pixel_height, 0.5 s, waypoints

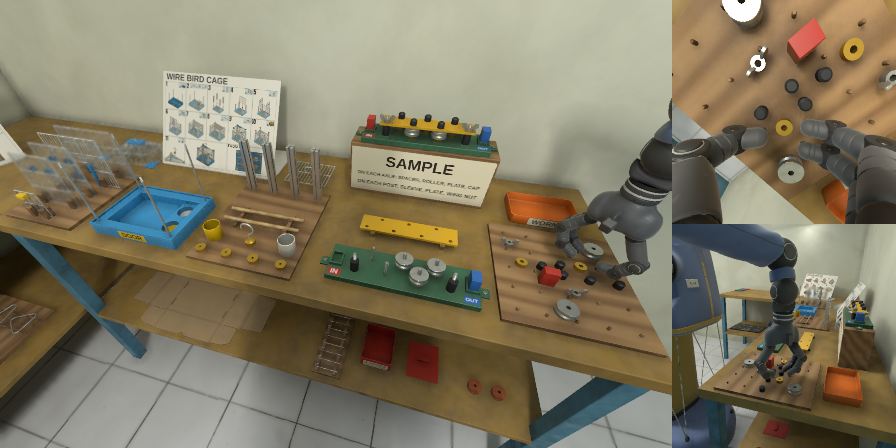R 554 516 450, -1 100 0, -49 0 87, 35, tips 0 -30 158, 15 28 160, -15 28 161. Camera 544, 0 67 75, 100 1 0

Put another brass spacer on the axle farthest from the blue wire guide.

R582263018500500500488t500506500i500493500m500493500
